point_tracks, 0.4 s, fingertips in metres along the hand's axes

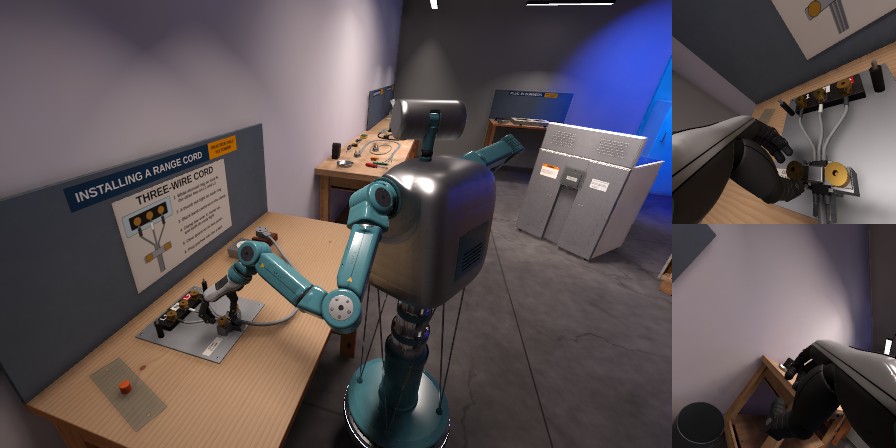R 417 -147 1656, -47 46 75, -37 -88 30, 18, tips 17 23 106, 17 70 108, 6 44 75. L -325 261 910, -4 89 45, 92 -14 36, 35, tips 15 -22 125, 24 -72 126, 7 -71 125. Base. Camera 723, 4 -89 -45
0: (431.8, 181.7, 1.566)
1: (417.2, 197.8, 1.650)
2: (413.9, 191.5, 1.662)
3 thumb: (0.017, 0.023, 0.106)
4 index: (0.017, 0.070, 0.108)
5 middle: (0.006, 0.044, 0.075)
10: (215.5, 280.3, 0.856)
11: (230.8, 312.3, 0.920)
12: (210.6, 316.9, 0.900)
13 thumb: (0.015, -0.022, 0.125)
14 index: (0.024, -0.072, 0.126)
15 middle: (0.007, -0.071, 0.125)
base: (0.000, 0.000, 0.000)

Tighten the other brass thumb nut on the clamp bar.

0: (431.8, 181.6, 1.566)
1: (417.2, 197.7, 1.650)
2: (413.9, 191.4, 1.662)
10: (215.9, 283.6, 0.860)
11: (229.0, 315.7, 0.921)
12: (213.8, 319.5, 0.905)
13 thumb: (0.015, -0.030, 0.125)
14 index: (0.024, -0.064, 0.126)
15 middle: (0.007, -0.065, 0.125)
